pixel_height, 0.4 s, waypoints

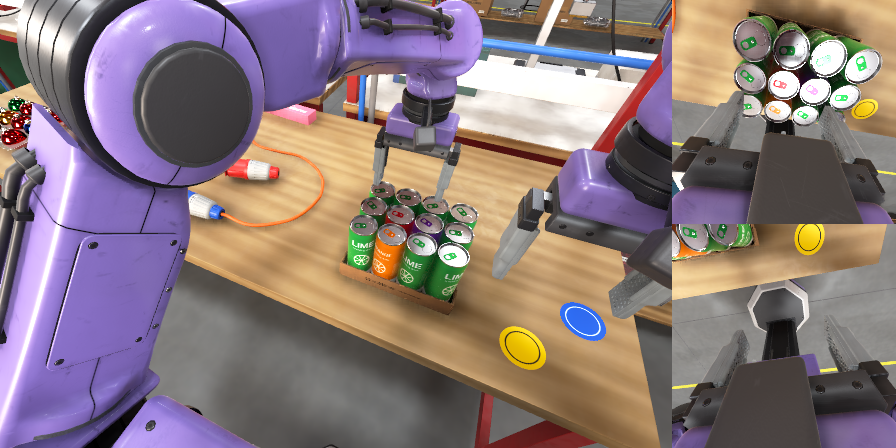R 215 253 161, 0 100 0, 92 0 -40, 94. L 122 338 404, -2 100 -4, 92 0 -40, 94. Camera 548, 0 74 68, 100 0 0

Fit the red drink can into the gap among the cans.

R559278295 L411163251500500500500
